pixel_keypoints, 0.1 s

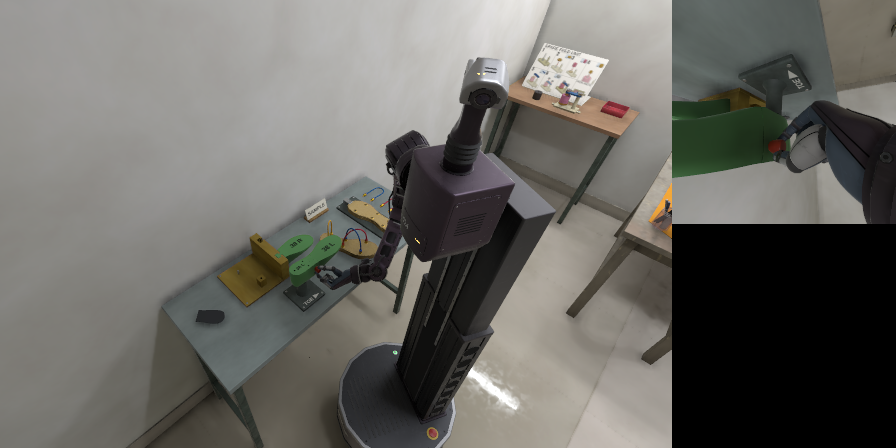R -58 161 1280, -89 -46 5, -44 87 22, 4, tips 9 28 103, 13 50 105, 6 38 53, -9 36 47, -18 35 43. Base. Camera 1939, 2 -72 -70

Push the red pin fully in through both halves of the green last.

R513593498483566500482570498t507531484i507468481m500500500r500500500l501499501 B500500500
